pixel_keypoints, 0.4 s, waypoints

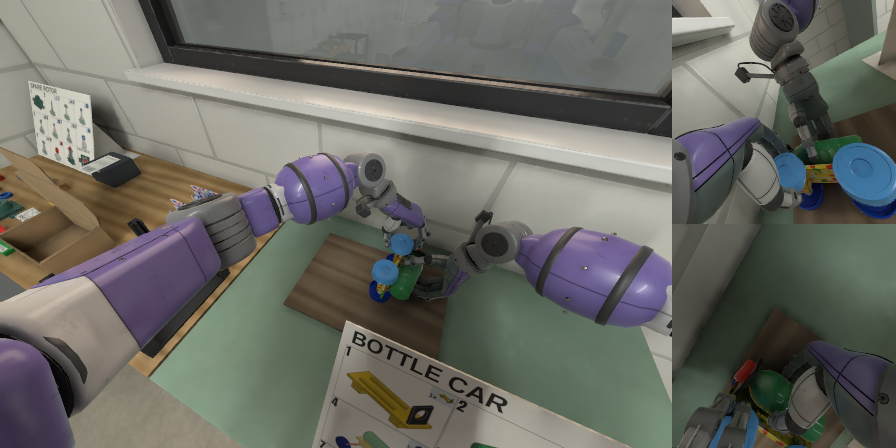R 183 117 597, -79 6 60, 39 81 44, 43, tips 15 17 124, 21 75 126, 4 76 125, -13 75 122. L 162 47 605, 3 72 69, -100 -3 8, 48, tips 16 -15 124, 23 -78 125, 6 -79 125, -11 -43 56. Base. Camera 566, 0 -71 -71

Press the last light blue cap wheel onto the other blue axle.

R629574499571559505576580494t502542485i500478494m501487496r500492498 L573467491553524491575525493t505450480i498527493m500525492r500500500 B500500500
